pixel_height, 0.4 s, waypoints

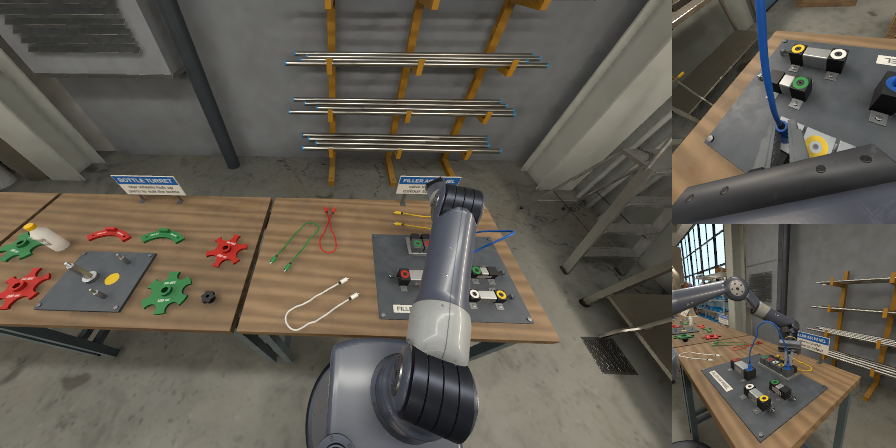R 481 693 498, 47 63 -61, -79 -1 -62, 13. Base. Head 4 50. Camera 767, 0 77 64, 100 0 0

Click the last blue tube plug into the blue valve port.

R461240073500500500513 B500500500
